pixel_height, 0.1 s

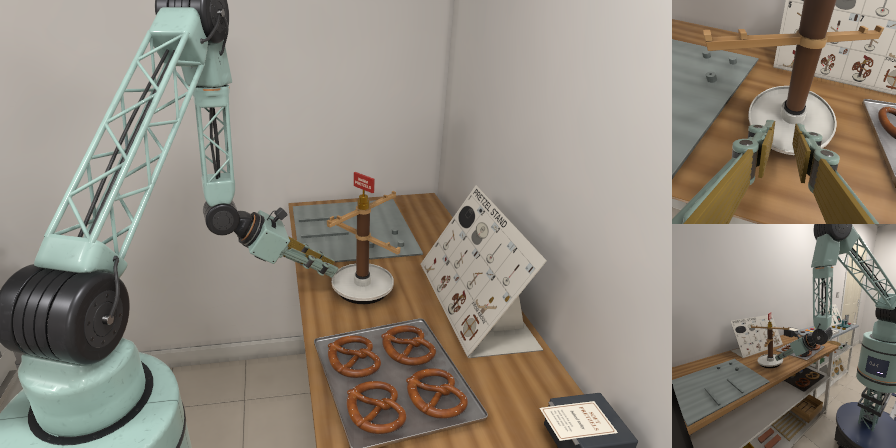R -38 774 1209, 77 60 21, 27 0 -96, 29. Base. Camera 862, -1 47 88, 100 2 0

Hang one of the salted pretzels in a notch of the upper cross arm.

R326265088 B494501500
